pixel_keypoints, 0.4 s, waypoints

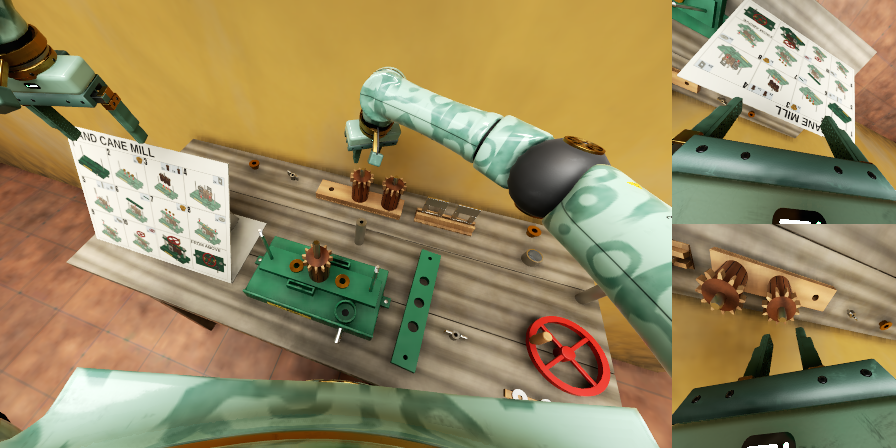R 72 -171 660, -6 27 96, -98 16 -11, 33. L -398 -156 450, 0 44 90, -100 -5 3, 110. Base. Camera 622, 0 -57 -82

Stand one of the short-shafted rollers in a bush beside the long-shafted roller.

R535361519536401516516405516 L197261499 B500500500
